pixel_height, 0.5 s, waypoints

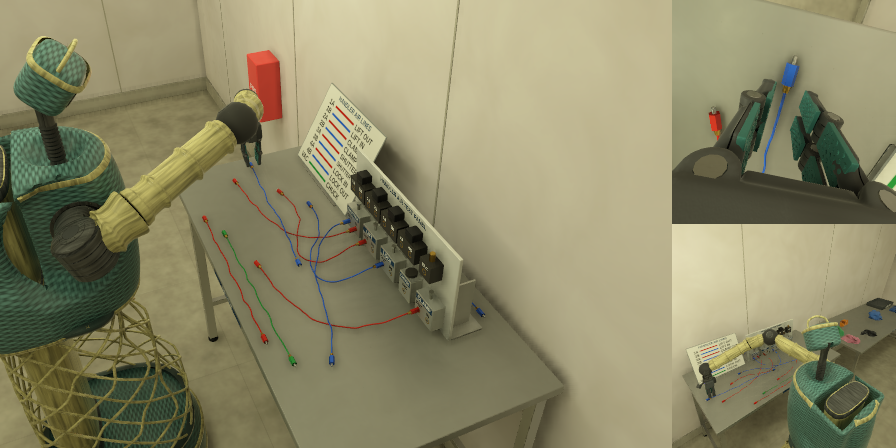R -305 1315 2080, 1 100 0, 95 -1 32, 29. Base. Camera 1368, 0 61 79, 100 0 0

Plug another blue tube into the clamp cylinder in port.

R252165019500497500500
